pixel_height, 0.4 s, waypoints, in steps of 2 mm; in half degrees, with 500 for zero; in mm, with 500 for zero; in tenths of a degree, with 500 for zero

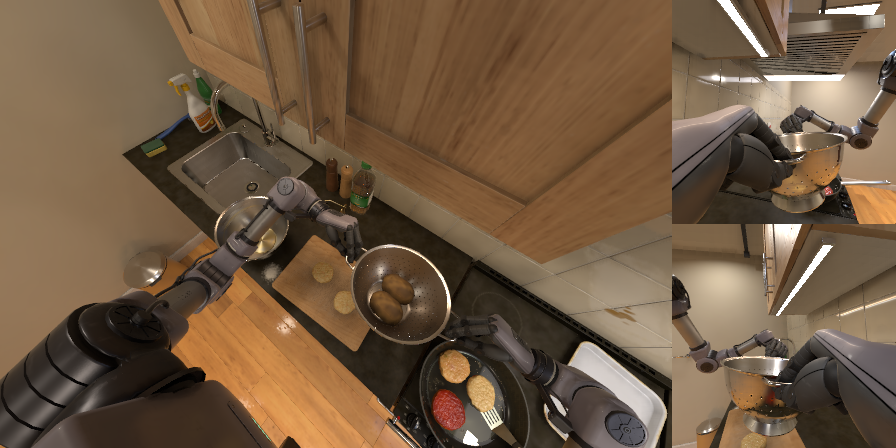R 256 548 24, -84 52 12, -23 -56 80, 0, tips 14 46 123, 21 51 126, 5 46 124, -12 43 56, -28 40 51. L 36 549 203, 29 52 -80, -82 56 7, 0, tips 14 -45 122, 21 -50 125, 5 -47 124, -12 -43 56, -28 -40 51. Base. Camera 1732, 0 88 48, 100 0 0

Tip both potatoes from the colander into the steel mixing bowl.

R452334592500500499500t506533480i498480490m500485490r500499500l500499501 L349256592502501500500t507469482i498521490m500515490r500501501l500501501 B495512503
